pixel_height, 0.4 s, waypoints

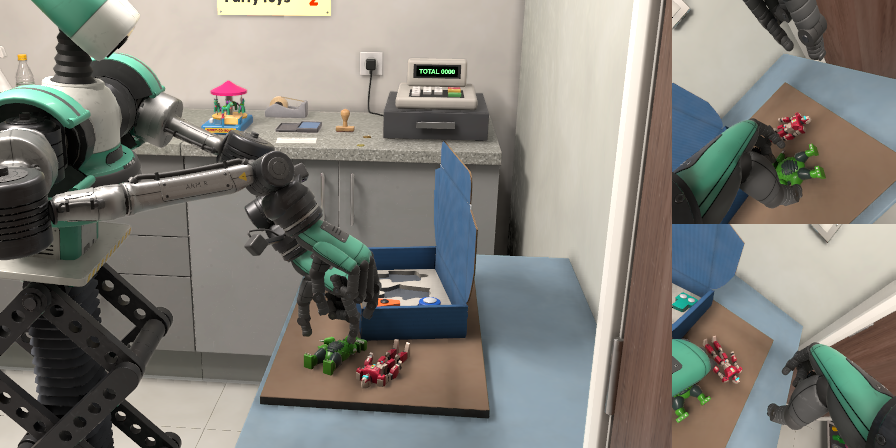R 14 486 1060, 0 100 1, 98 0 -18, 31, tips 15 16 125, 15 78 126, 6 44 74, -10 40 66, -21 39 60. L -10 587 1188, 0 100 0, -95 0 32, 39, tips 15 -9 125, 15 -84 125, 6 -44 74, -10 -40 66, -21 -39 59. Camera 654, 0 32 95, 100 0 0

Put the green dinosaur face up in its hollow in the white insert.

R345307168t500500500i500500500m500500500r500500500l500500500 L330350032501500501488t500492500i500510500m500500500r500500500l500500500
